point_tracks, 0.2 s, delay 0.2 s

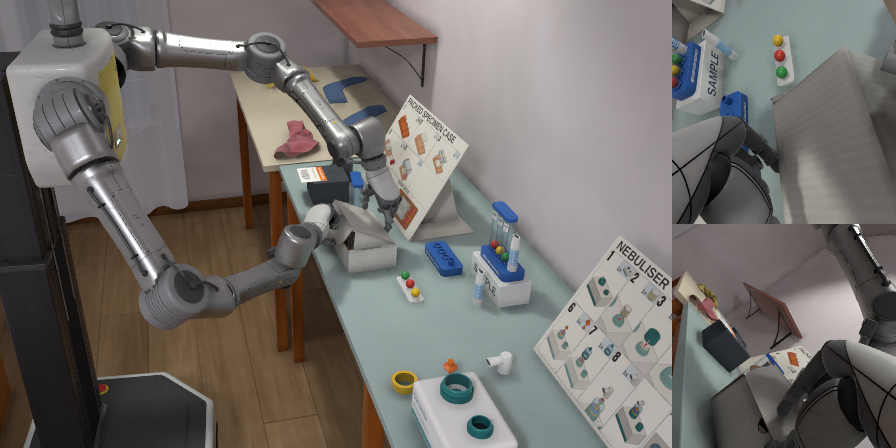R -10 20 1785, 42 35 83, 7 -93 36, 15, tips 15 28 134, 17 69 135, 7 47 79, -11 43 70. L 103 -18 1866, -14 61 78, -63 -66 40, 51, tips 11 -6 134, 16 -97 135, 7 -47 80, -11 -44 71. Base. Camera 965, 0 -88 -48
0: (309.1, 213.7, 1.685)
1: (330.4, 237.5, 1.779)
2: (331.3, 224.7, 1.792)
3: (0.015, 0.028, 0.134)
4: (0.017, 0.069, 0.135)
5: (0.007, 0.047, 0.079)
6: (-0.011, 0.043, 0.070)
10: (383.2, 186.3, 1.773)
11: (365.5, 207.3, 1.881)
12: (383.1, 224.9, 1.852)
13: (0.011, -0.006, 0.134)
14: (0.016, -0.097, 0.135)
15: (0.007, -0.047, 0.080)
16: (-0.011, -0.044, 0.071)
base: (0.000, 0.000, 0.000)

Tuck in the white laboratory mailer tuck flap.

0: (313.9, 203.0, 1.688)
1: (334.2, 230.2, 1.777)
2: (336.3, 222.0, 1.786)
3: (0.016, 0.035, 0.133)
4: (0.017, 0.064, 0.134)
5: (0.007, 0.047, 0.074)
6: (-0.011, 0.043, 0.066)
10: (382.7, 188.9, 1.766)
11: (366.6, 207.2, 1.877)
12: (381.9, 225.1, 1.851)
14: (0.020, -0.089, 0.136)
